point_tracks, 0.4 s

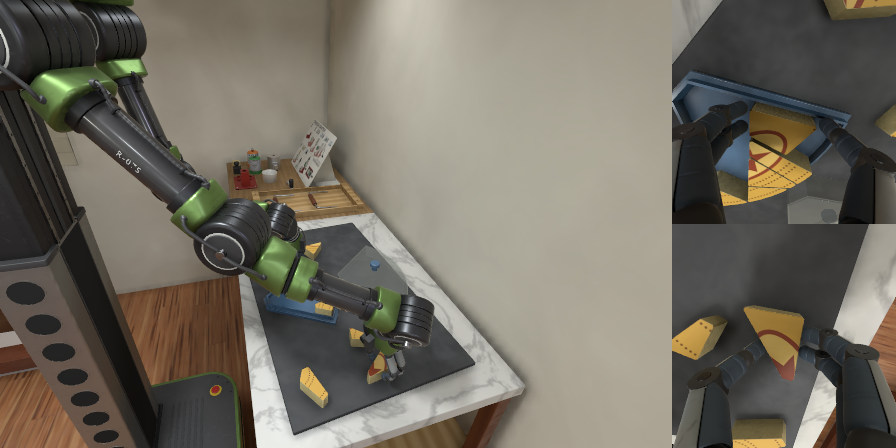R 106 328 768, 6 82 57, 62 42 -66, 37, tips 0 -29 145, 12 27 147, -12 23 146. L -134 152 1031, -4 87 50, 36 -45 82, 79, tips 0 48 145, 12 -47 146, -12 -48 146. Base. Camera 1585, 4 -87 -50
0: (381.3, 330.9, 0.700)
1: (371.8, 355.1, 0.787)
2: (389.1, 372.1, 0.749)
3: (0.000, -0.029, 0.145)
4: (0.012, 0.027, 0.147)
5: (-0.012, 0.023, 0.146)
10: (291.1, 239.4, 0.971)
11: (299.1, 262.9, 1.072)
12: (284.4, 281.0, 0.991)
13: (0.000, 0.048, 0.145)
14: (0.012, -0.047, 0.146)
15: (-0.012, -0.048, 0.146)
base: (0.000, 0.000, 0.000)

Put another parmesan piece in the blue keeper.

0: (381.3, 330.9, 0.700)
1: (372.1, 355.5, 0.786)
2: (388.7, 371.8, 0.750)
3: (0.000, -0.030, 0.146)
4: (0.012, 0.027, 0.146)
5: (-0.012, 0.015, 0.147)
10: (284.6, 228.7, 0.974)
11: (293.5, 253.0, 1.075)
12: (288.0, 271.8, 0.987)
13: (0.000, 0.050, 0.145)
